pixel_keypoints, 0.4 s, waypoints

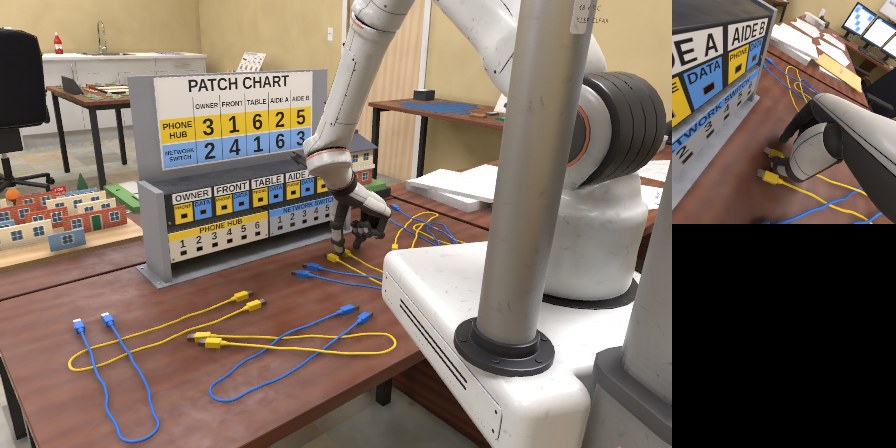R 32 48 1229, -15 86 48, 76 -21 61, 16, tips 22 40 177, 22 93 178, 9 62 106, -14 57 94, -30 55 85. Base. Camera 508, 2 -93 -36

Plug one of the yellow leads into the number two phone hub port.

R521468502507536502518531502t500500500i500500500m500501500r500500499l500500500 B500500500
